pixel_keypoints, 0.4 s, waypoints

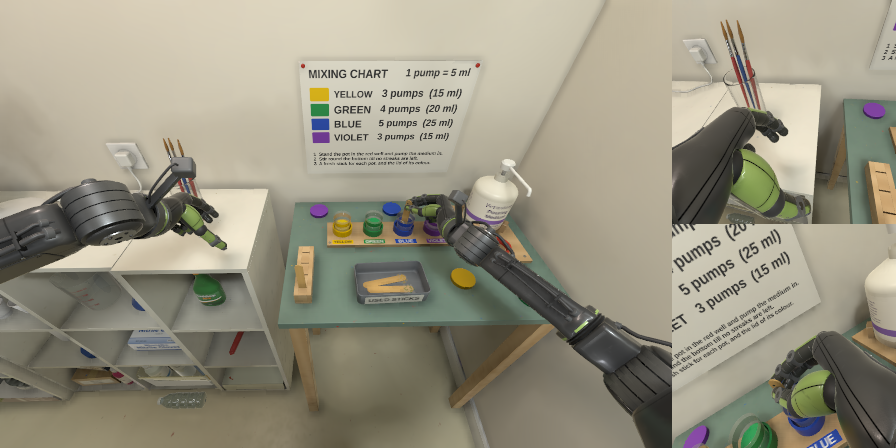R 199 -48 722, -70 -9 71, 61 -59 53, 0, tips 15 41 124, 23 53 125, 6 53 125, -10 43 55, -22 42 50. L -245 11 549, 40 49 78, 51 59 -63, 80, tips 15 1 124, 24 -94 125, 6 -94 125, -10 -40 66, -21 -39 60. Base. Head 0 43. Camera 577, 0 -73 -68

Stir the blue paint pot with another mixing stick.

R625474504577474503581468503t501513495i499494498m499492496r500500500l501499501 L327456502386531498374485505t500500500i500500500m500500500r500500500l500500499 B500500500
